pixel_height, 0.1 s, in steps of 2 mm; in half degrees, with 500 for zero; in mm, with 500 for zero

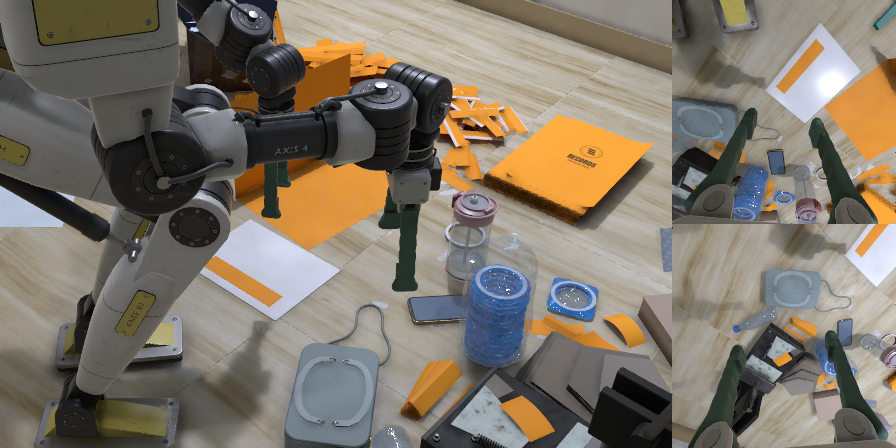R 114 782 953, -1 100 0, -9 0 100, 124. L -76 923 1278, -1 100 0, 14 0 99, 83. Camera 1177, 2 61 79, 100 -3 0

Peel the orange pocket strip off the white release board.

R396261187 L275202117500500500500
